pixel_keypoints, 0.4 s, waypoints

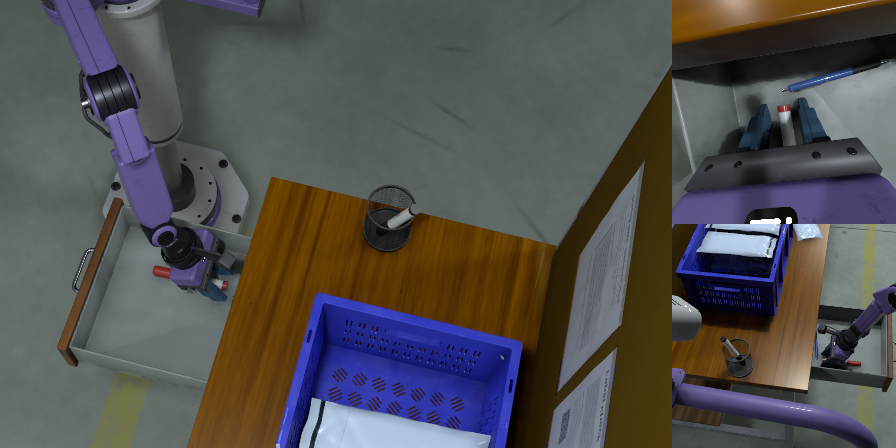R -205 105 1789, 37 46 81, -20 89 -41, 39. Camera 2430, 4 -41 -91

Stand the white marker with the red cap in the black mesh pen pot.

R352543501386579496384594505
